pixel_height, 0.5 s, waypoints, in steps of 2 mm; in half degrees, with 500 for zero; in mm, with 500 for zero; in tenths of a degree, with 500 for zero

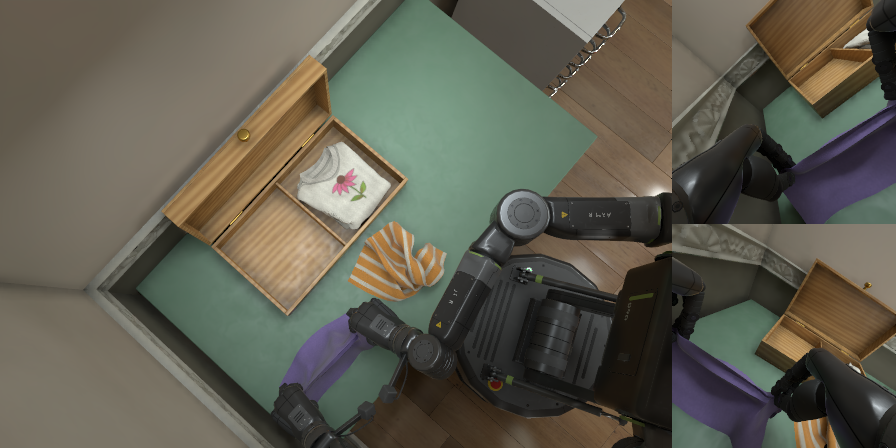R 47 1237 -27, -21 98 -2, -76 -15 63, 0, tips 14 39 124, 25 47 125, 5 49 124, -10 43 56, -22 42 51. L -78 1245 -164, -10 99 9, 73 14 -67, 0, tips 15 -36 124, 24 -47 125, 6 -47 124, -10 -43 56, -22 -41 51. Base. Camera 2115, 0 99 15, 100 0 0

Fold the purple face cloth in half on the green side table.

R349315456516504511500t506535481i493484492m499485491r500499501l501499501 L287388456513497514500t505464482i493517491m498515490r500501501l500500500 B500500500
